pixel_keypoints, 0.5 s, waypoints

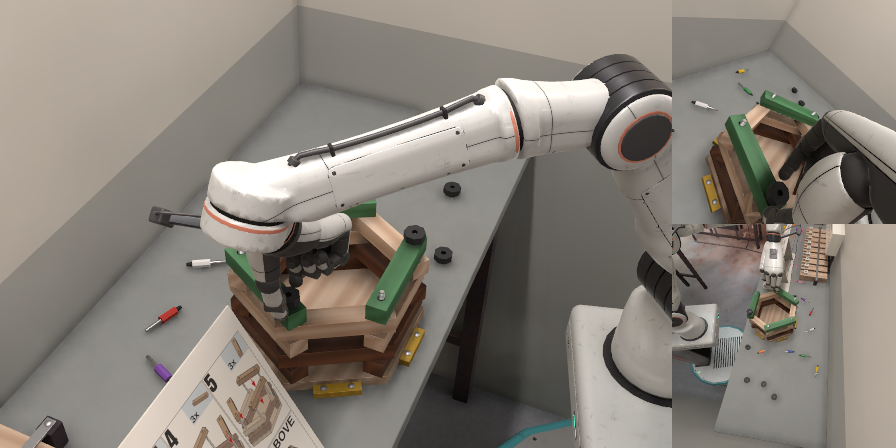R -63 88 1103, 1 75 66, 30 -63 72, 23, tips 21 35 176, 21 97 178, 9 62 106, -14 57 93, -31 55 84. Base. Camera 969, 0 -76 -65

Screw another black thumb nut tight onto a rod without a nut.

R447495500460615499444582500t500500501i500500500m500500499r500500500l500500500 B500500500
